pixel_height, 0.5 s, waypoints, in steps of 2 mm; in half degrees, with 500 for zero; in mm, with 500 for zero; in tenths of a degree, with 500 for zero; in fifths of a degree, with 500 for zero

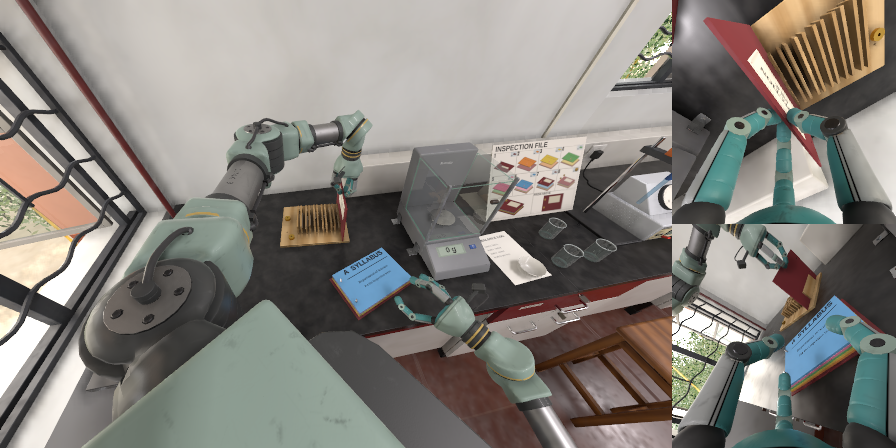R 207 533 306, -62 3 79, 8 100 3, 69, tips 0 -8 147, 50 31 146, -51 30 147. L 28 489 651, -11 99 11, -99 -9 -10, 6, tips 0 12 147, 9 -5 147, -9 -5 148. Base. Head 43 45. Camera 1528, 0 71 70, 100 0 0

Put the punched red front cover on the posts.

R423275529519460536499t500500500i500499500m500500500 L343190520500500500512t500474484i469518474m530518475 B500500499
